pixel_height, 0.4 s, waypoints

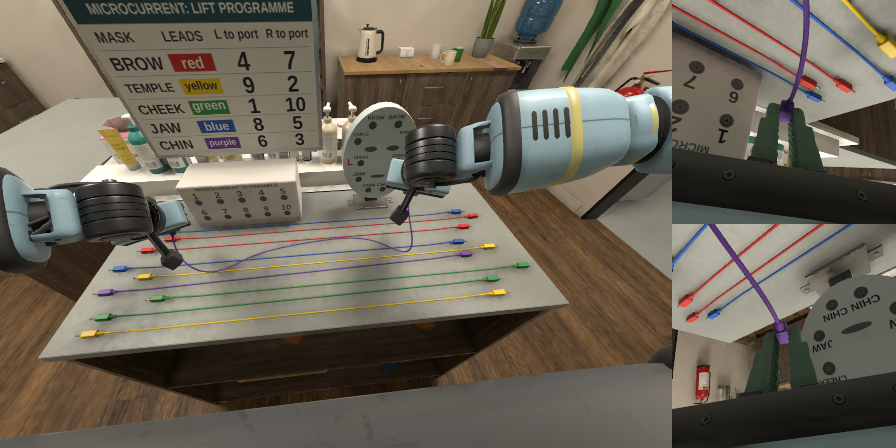R 174 336 423, 19 77 61, -95 0 31, 11. L -371 382 346, -32 77 56, -87 -1 -49, 11. Base. Camera 487, 0 73 68, 100 0 0

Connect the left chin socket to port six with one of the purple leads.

R379186149500459500489 L185221102500541499489 B500500500
